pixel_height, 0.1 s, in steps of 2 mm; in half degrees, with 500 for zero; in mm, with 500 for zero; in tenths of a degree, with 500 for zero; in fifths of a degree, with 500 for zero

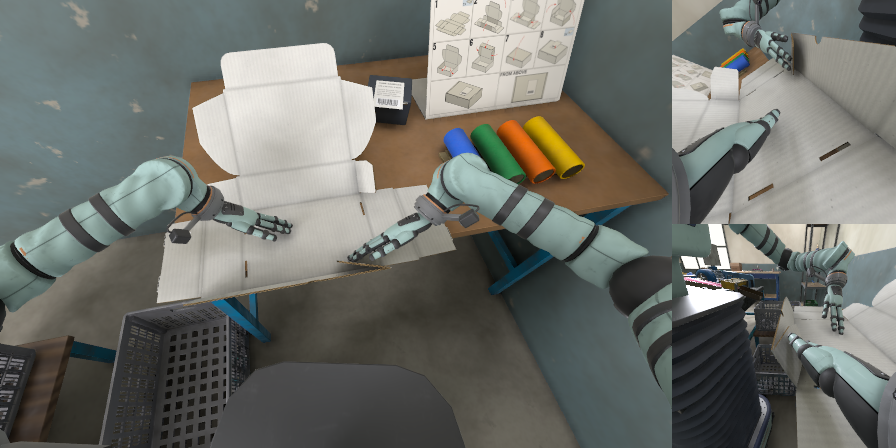R 114 510 212, -2 74 -67, -99 7 11, 25, tips 47 87 62, 22 121 80, 3 129 86. L -184 532 282, -4 97 -22, -93 -11 -34, 25, tips 47 -87 63, 23 -121 81, 4 -129 86. Base. Head 2 50. Camera 1336, 0 85 53, 100 0 0

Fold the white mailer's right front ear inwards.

R398263412508500505499t501500500i500499501m499500499 L249246397496500507485t501500500i500499499m495525519 B500500500
